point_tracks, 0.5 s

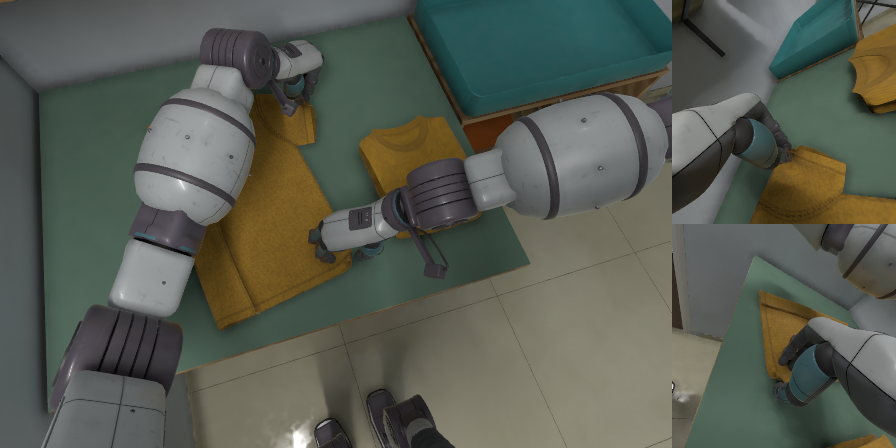R 18 55 734, -4 37 93, -100 -7 -2, 34, tips 21 31 153, 30 85 155, 6 85 154. L -71 -273 829, -5 23 97, -61 76 -21, 0, tips 21 -48 154, 27 -65 155, 6 -59 154. Base. Camera 721, 2 -38 -93
0: (349.4, 229.5, 0.623)
1: (358.8, 253.7, 0.734)
2: (330.0, 251.7, 0.733)
3: (0.021, 0.031, 0.153)
4: (0.030, 0.085, 0.155)
5: (0.006, 0.085, 0.154)
10: (298.9, 57.1, 0.713)
11: (298.0, 96.7, 0.827)
12: (304.0, 90.1, 0.831)
13: (0.021, -0.048, 0.154)
14: (0.027, -0.065, 0.155)
15: (0.006, -0.059, 0.154)
base: (0.000, 0.000, 0.000)

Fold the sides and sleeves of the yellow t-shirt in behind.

0: (349.9, 230.0, 0.626)
1: (353.5, 253.9, 0.737)
2: (334.9, 252.6, 0.736)
3: (0.021, 0.036, 0.153)
4: (0.030, 0.079, 0.155)
5: (0.006, 0.080, 0.154)
10: (298.9, 57.4, 0.713)
11: (298.1, 96.9, 0.828)
12: (304.1, 90.4, 0.832)
13: (0.024, -0.077, 0.142)
14: (0.029, -0.043, 0.147)
15: (0.007, -0.051, 0.149)
